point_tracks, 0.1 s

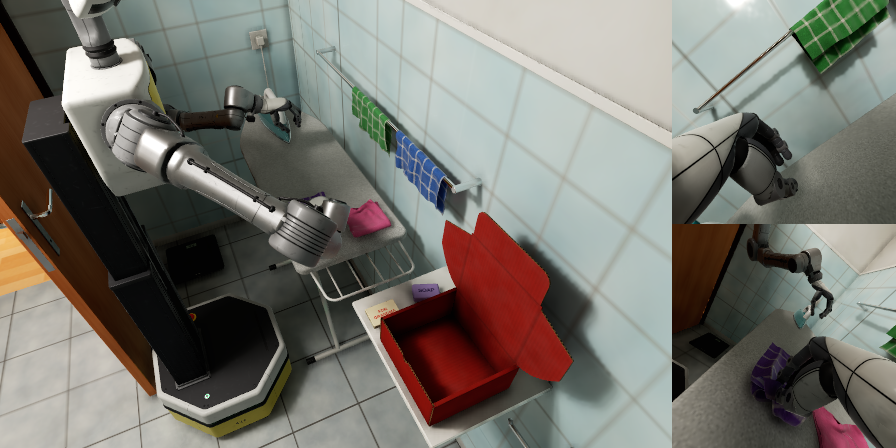R -62 2 1345, -2 53 85, -34 -80 49, 0, tips 18 47 132, 25 61 135, 6 60 135, -11 55 132. L -163 -364 1585, 39 54 74, -83 55 3, 27, tips 15 -29 134, 25 -72 135, 7 -72 135, -11 -73 131. Base. Camera 999, -6 -71 -70
0: (314.8, 201.9, 1.244)
1: (316.5, 226.2, 1.341)
2: (314.5, 221.2, 1.350)
3: (0.018, 0.047, 0.132)
4: (0.025, 0.061, 0.135)
5: (0.006, 0.060, 0.135)
6: (-0.011, 0.055, 0.132)
10: (275.2, 100.8, 1.496)
11: (285.9, 128.8, 1.586)
12: (296.4, 121.7, 1.584)
13: (0.015, -0.029, 0.134)
14: (0.025, -0.072, 0.135)
15: (0.007, -0.072, 0.135)
16: (-0.011, -0.073, 0.131)
base: (0.000, 0.000, 0.000)

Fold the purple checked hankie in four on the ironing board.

0: (320.1, 208.0, 1.226)
1: (320.8, 232.5, 1.322)
2: (318.6, 227.4, 1.332)
3: (0.019, 0.062, 0.126)
4: (0.023, 0.048, 0.130)
5: (0.006, 0.055, 0.132)
16: (-0.012, -0.073, 0.131)
